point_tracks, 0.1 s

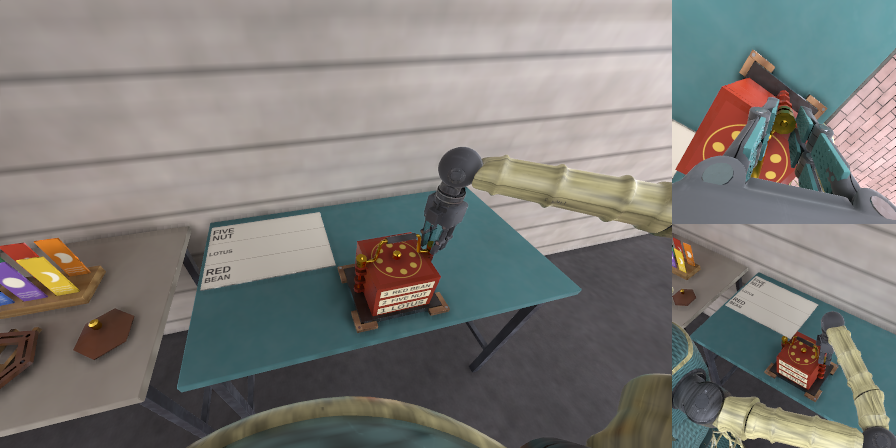R 270 50 708, 1 75 66, 55 55 -63, 25. Base. Head -10 41. Camera 695, 0 -75 -66
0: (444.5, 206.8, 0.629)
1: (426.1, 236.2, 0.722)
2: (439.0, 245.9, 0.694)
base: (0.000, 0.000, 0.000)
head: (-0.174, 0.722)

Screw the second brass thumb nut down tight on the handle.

0: (444.5, 206.5, 0.629)
1: (431.0, 238.2, 0.716)
2: (434.1, 243.3, 0.701)
head: (-0.171, 0.722)
